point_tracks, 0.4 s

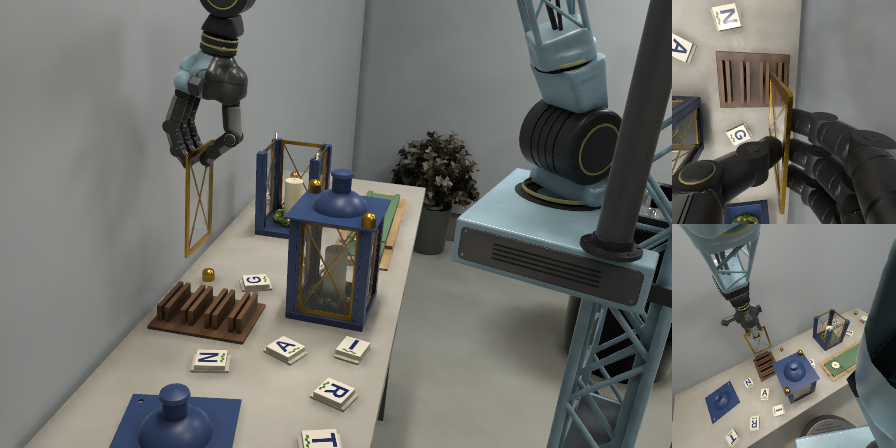R -235 -123 1152, -24 88 40, -95 -30 9, 0, tips 0 -13 175, 30 9 177, 0 9 177, -30 8 178. Camera 651, 7 -92 -38
0: (211.0, 85.0, 1.104)
1: (204.9, 153.6, 1.151)
2: (194.2, 150.2, 1.152)
3: (0.000, -0.013, 0.175)
4: (0.030, 0.009, 0.177)
5: (0.000, 0.009, 0.177)
6: (-0.030, 0.008, 0.178)

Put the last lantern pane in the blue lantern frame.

0: (231.0, 55.5, 1.119)
1: (224.8, 124.6, 1.165)
2: (213.7, 121.8, 1.165)
3: (0.000, 0.009, 0.164)
4: (0.030, -0.002, 0.172)
5: (0.000, -0.002, 0.172)
6: (-0.030, -0.004, 0.172)
